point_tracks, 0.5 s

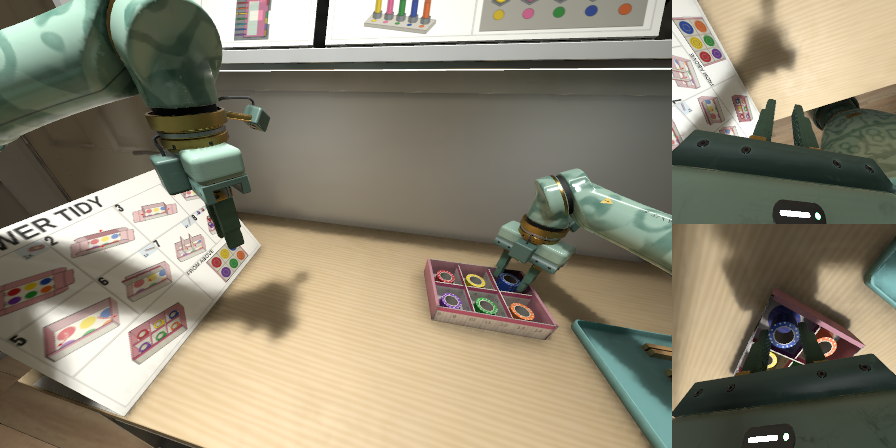R 395 123 507, 0 83 55, 51 48 -72, 39. L -147 12 308, 1 83 56, 69 40 -60, 24. Base. Camera 1235, 0 -83 -55
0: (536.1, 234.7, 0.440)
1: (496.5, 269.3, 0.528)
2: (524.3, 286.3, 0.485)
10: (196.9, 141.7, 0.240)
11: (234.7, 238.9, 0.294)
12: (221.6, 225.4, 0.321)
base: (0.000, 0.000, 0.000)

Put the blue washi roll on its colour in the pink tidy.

0: (531.7, 242.4, 0.451)
1: (490.4, 273.0, 0.544)
2: (524.2, 294.7, 0.490)
10: (196.4, 141.5, 0.240)
11: (234.4, 239.0, 0.294)
12: (221.3, 225.4, 0.320)
